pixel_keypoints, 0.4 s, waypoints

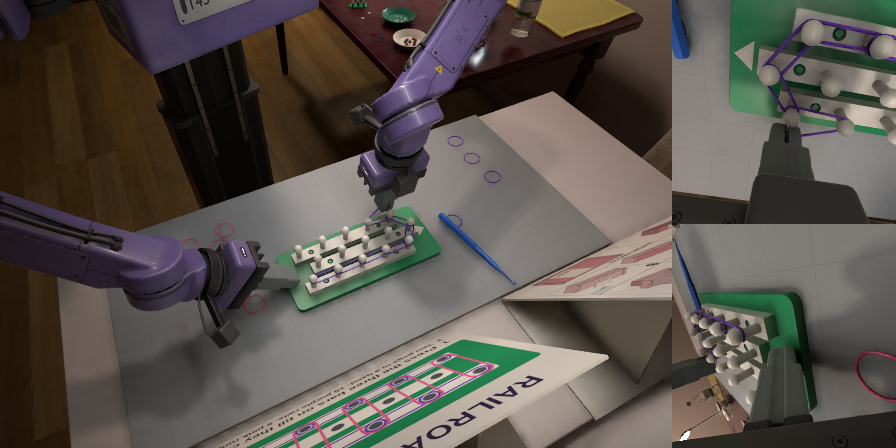R -73 84 669, 72 12 69, -55 69 46, 0. L 82 -39 732, -5 51 86, -91 34 -25, 2. Base. Camera 612, -1 -61 -79

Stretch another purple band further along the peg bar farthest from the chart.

R386578512457575511449590513 L557399500539470499553462501 B500500500
